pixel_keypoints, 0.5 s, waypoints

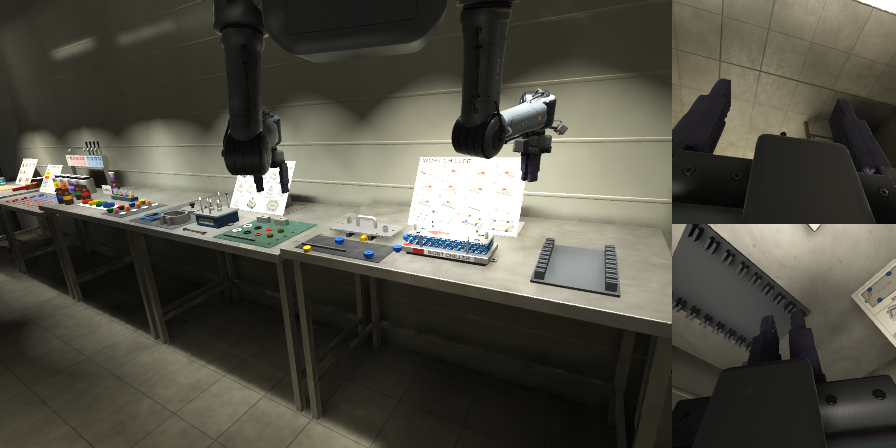R 575 -140 1113, 8 95 30, -31 -27 91, 14. L -210 -116 1233, 7 95 30, 87 9 -48, 94. Base. Camera 505, -8 -95 -30

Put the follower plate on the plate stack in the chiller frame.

R694367499696430499687427499 L431391500450447500423445500 B532582521
